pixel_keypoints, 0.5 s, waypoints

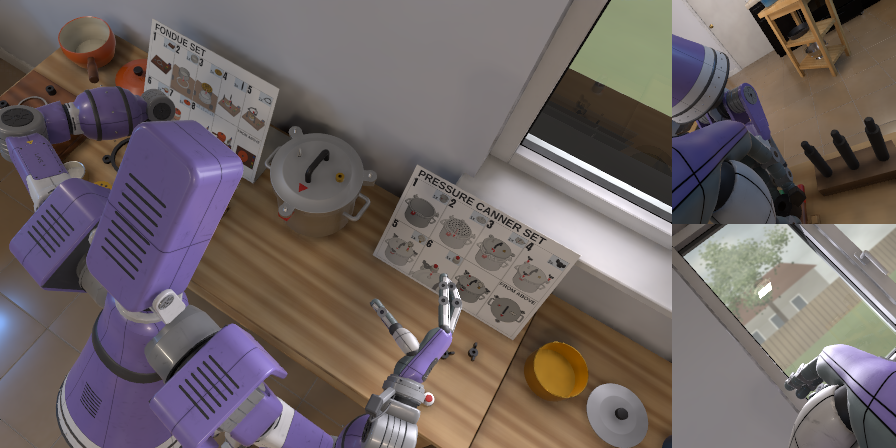R 122 113 869, -27 -84 48, 94 -34 -8, 96, tips 15 -12 123, 21 106 124, 4 106 125, -13 107 122. L -469 -104 1382, -5 44 90, 25 -86 44, 14, tips 15 -33 124, 24 -61 125, 6 -63 125, -10 -43 56. Base. Camera 1335, 5 -44 -90

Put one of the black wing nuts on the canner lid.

R599708500 L349399448357434449360443455t501486496i498506498m500509497r500500500 B500500500
